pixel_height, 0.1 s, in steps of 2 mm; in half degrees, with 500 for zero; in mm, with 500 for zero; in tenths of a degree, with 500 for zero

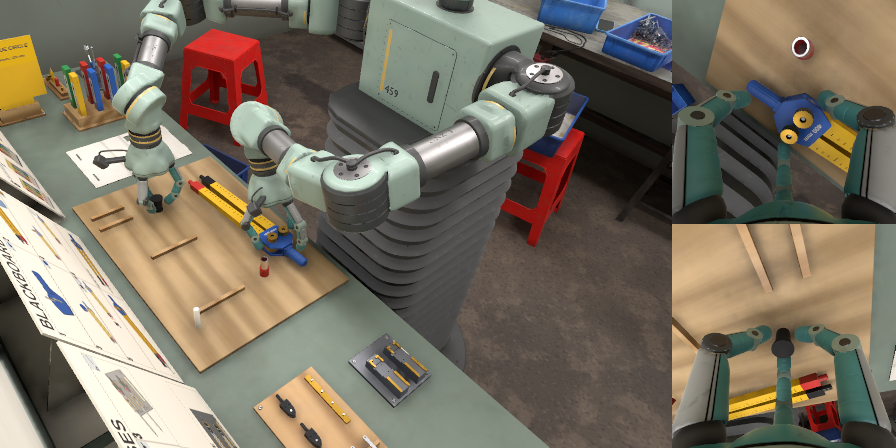R -312 751 872, 0 100 0, 15 0 99, 31, tips 0 -25 146, 20 12 146, -20 12 146. L -34 738 774, 24 95 -19, -94 18 -30, 85, tips 0 50 147, 43 -25 147, -44 -25 147. Base. Camera 1586, 7 67 74, 100 -10 0

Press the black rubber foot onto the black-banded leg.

R156200416500500500503t500499500i502501501m498501501 L282240418500500500500t500500500i500500500m500500500 B500500500
